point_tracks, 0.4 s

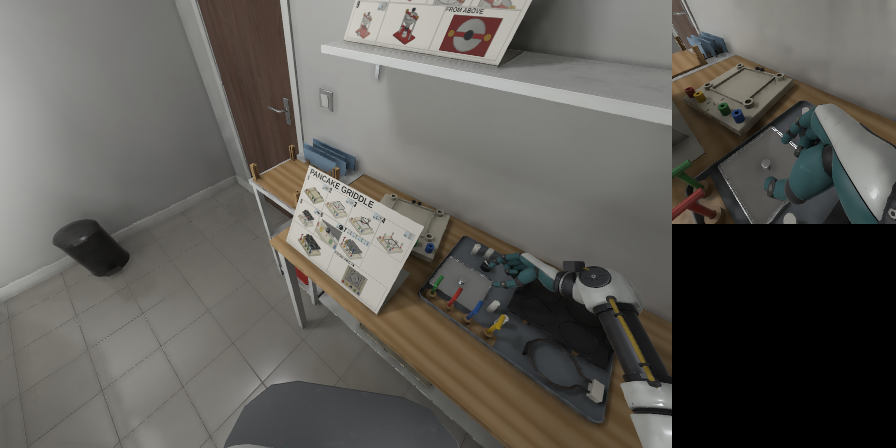R 452 141 685, -65 39 65, 25 -70 66, 31, tips 15 14 124, 15 77 125, 6 44 74, -10 40 66, -21 39 60. Base. Head 7 46. Camera 1556, 0 -70 -72
0: (546.5, 260.7, 0.606)
1: (496.5, 280.6, 0.668)
2: (493.1, 265.3, 0.702)
3: (0.015, 0.014, 0.124)
4: (0.015, 0.077, 0.125)
5: (0.006, 0.044, 0.074)
6: (-0.010, 0.040, 0.066)
7: (-0.021, 0.039, 0.060)
base: (0.000, 0.000, 0.000)
head: (0.130, 0.800)

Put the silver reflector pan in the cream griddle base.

0: (526.6, 263.0, 0.663)
1: (482.2, 279.7, 0.729)
2: (480.2, 269.5, 0.754)
3: (0.015, 0.022, 0.124)
4: (0.015, 0.068, 0.125)
